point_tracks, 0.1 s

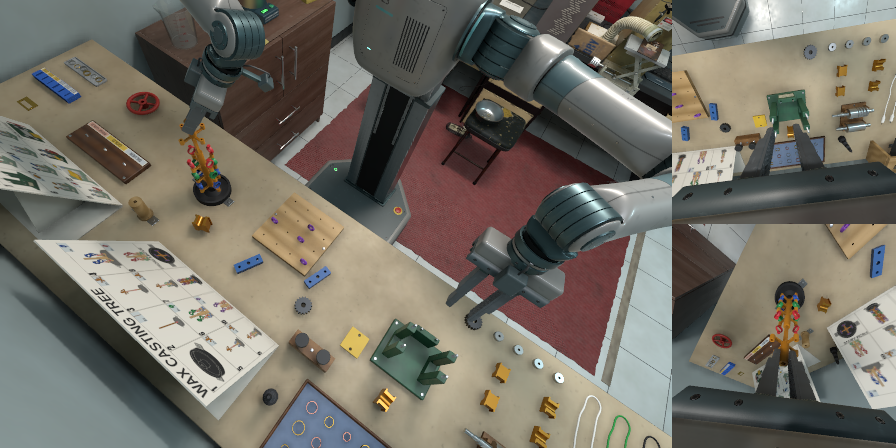R -321 -220 722, -62 35 71, -3 89 -46, 15. L 237 152 608, -27 62 74, 81 56 -18, 35. Base. Camera 1696, 12 -46 -88
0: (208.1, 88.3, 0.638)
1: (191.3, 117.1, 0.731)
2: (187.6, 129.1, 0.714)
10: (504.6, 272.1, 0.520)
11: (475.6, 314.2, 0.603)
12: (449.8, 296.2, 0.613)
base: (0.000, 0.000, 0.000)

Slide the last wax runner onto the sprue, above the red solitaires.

0: (209.0, 91.2, 0.645)
1: (191.5, 121.9, 0.734)
2: (189.4, 128.7, 0.725)
10: (504.6, 271.9, 0.520)
11: (475.6, 314.1, 0.603)
12: (449.8, 296.1, 0.613)
